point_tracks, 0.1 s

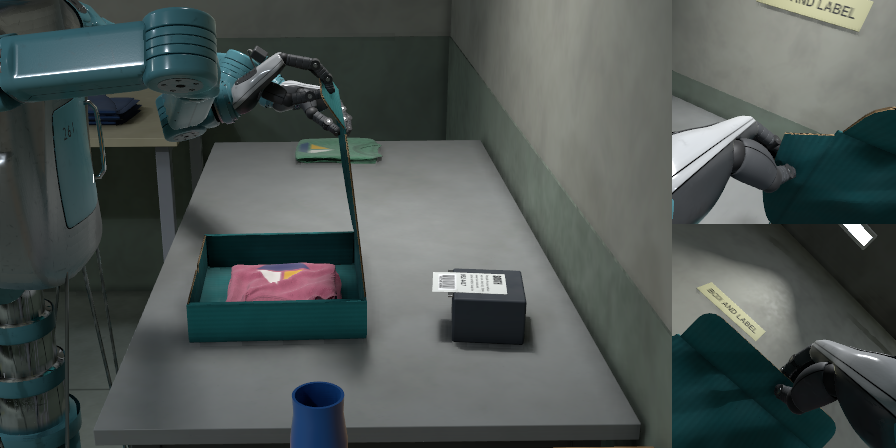R -20 -202 1460, 93 32 16, 36 -88 -32, 0, tips 16 49 120, 22 61 124, 5 60 125. L 5 -169 1674, 50 71 -50, -82 20 -53, 0, tips 14 -42 123, 22 -51 125, 4 -57 125. Base. Camera 681, -1 -94 -35
0: (248.7, 66.2, 1.441)
1: (319.7, 99.1, 1.463)
2: (324.2, 87.3, 1.457)
3: (0.016, 0.049, 0.120)
4: (0.022, 0.061, 0.124)
5: (0.005, 0.060, 0.125)
10: (305.0, 85.0, 1.733)
11: (333.1, 128.8, 1.668)
12: (342.3, 127.2, 1.679)
13: (0.014, -0.042, 0.123)
14: (0.022, -0.051, 0.125)
15: (0.004, -0.057, 0.125)
base: (0.000, 0.000, 0.000)

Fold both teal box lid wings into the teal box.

0: (247.9, 70.3, 1.444)
1: (318.9, 102.9, 1.465)
2: (323.4, 91.0, 1.459)
3: (0.019, 0.066, 0.111)
4: (0.020, 0.043, 0.116)
5: (0.005, 0.040, 0.114)
10: (305.2, 84.3, 1.732)
11: (333.3, 128.2, 1.668)
12: (342.5, 126.5, 1.678)
13: (0.028, -0.074, 0.105)
14: (0.019, -0.032, 0.115)
15: (0.005, -0.036, 0.111)
